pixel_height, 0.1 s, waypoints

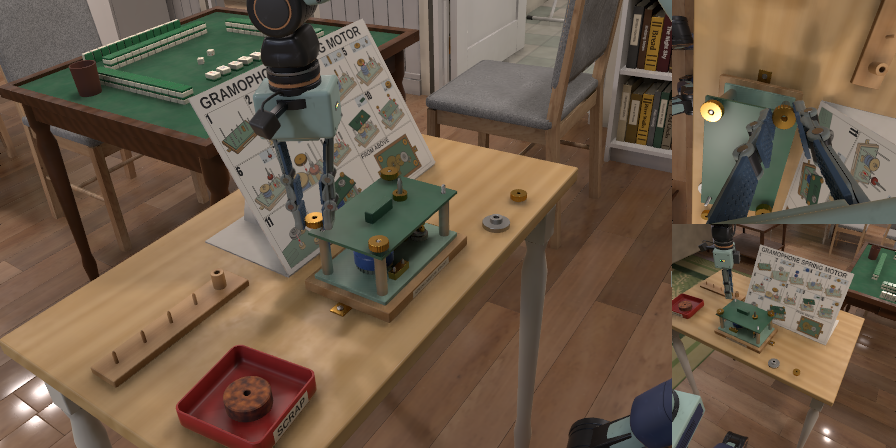R -75 468 786, 1 100 1, -99 1 16, 25. Camera 611, -5 53 85, 100 10 0

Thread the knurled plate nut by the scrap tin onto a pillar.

R317201147499422500491
